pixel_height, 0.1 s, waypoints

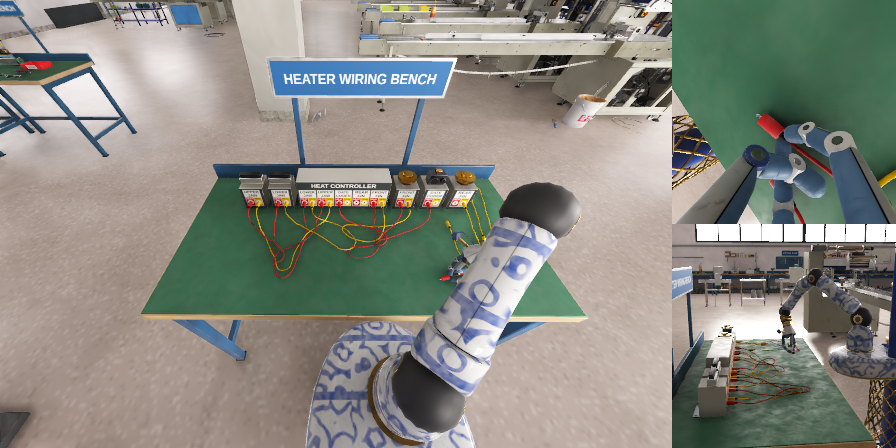R 397 698 375, -45 88 -11, 86 47 20, 15, tips 0 28 102, 9 4 144, -9 4 144. Base. Head 0 49. Camera 711, 0 75 66, 100 0 0

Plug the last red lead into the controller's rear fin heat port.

R450268044500500500485t500501500i494501498m507500497 B500500500 E503501
